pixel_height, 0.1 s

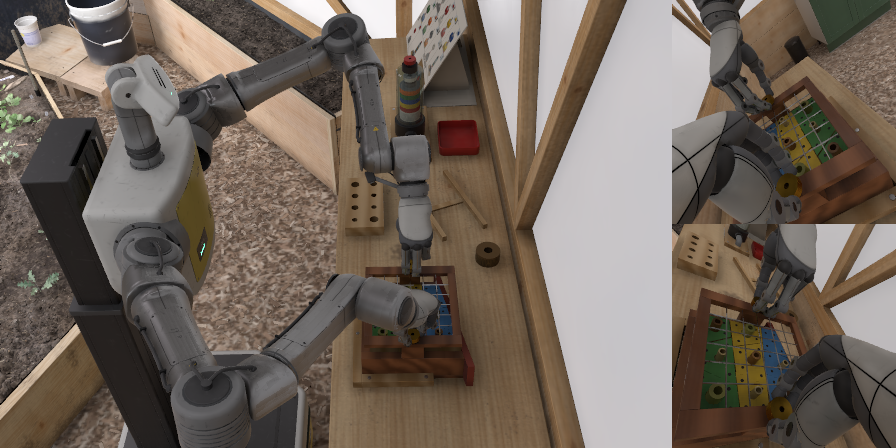R 67 1131 876, -1 100 -1, 60 1 80, 19, tips 16 35 134, 26 71 135, 7 70 135, -11 45 61. L 77 1131 1068, 1 100 1, -5 -1 100, 19, tips 16 -34 133, 26 -69 135, 7 -70 135, -11 -46 61. Base. Camera 1268, -5 69 73, 100 7 0

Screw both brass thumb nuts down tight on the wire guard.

R410334136500544499485t501513495i499492498m500491497r500501499 L409262137500544501485t501486496i499509498m500508497r500500499 B500500500
